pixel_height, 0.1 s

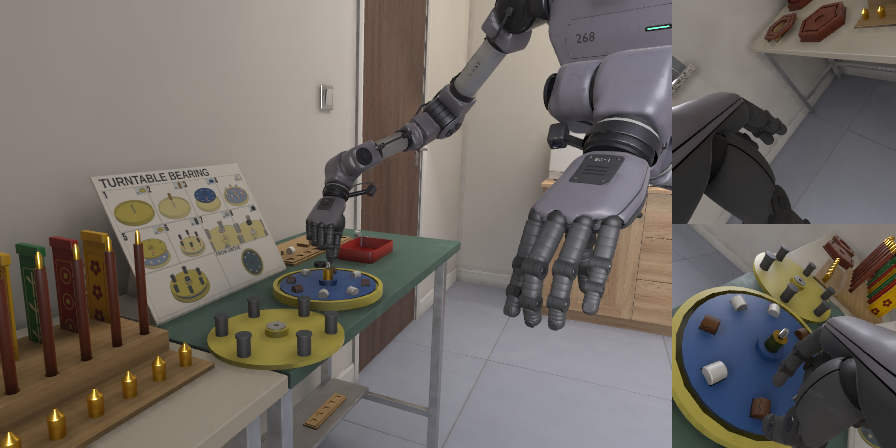R -10 298 1124, 0 100 0, -38 0 -92, 15, tips 15 25 124, 22 68 125, 5 43 74, -11 40 66, -27 37 59. L 213 156 451, 0 100 0, 79 0 61, 96, tips 15 12 123, 26 -105 124, 5 -106 125, -16 -106 122, -40 -102 103. Base. Camera 360, 0 19 98, 100 -1 0

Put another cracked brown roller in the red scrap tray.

R330258055500500500501t500500500i500501500m500500500r500500500l500501499 L557293204 B500500500
